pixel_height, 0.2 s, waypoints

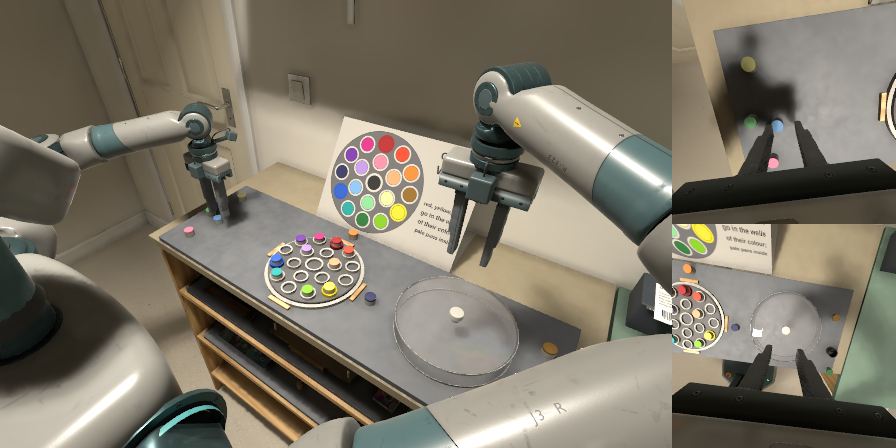R 217 415 467, 0 100 0, 81 0 -58, 44. L -336 598 854, 0 100 -1, 82 -1 -58, 40. Base. Camera 664, -1 61 80, 100 1 0

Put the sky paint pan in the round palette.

R469250248 L214210058500501501500 B500500500
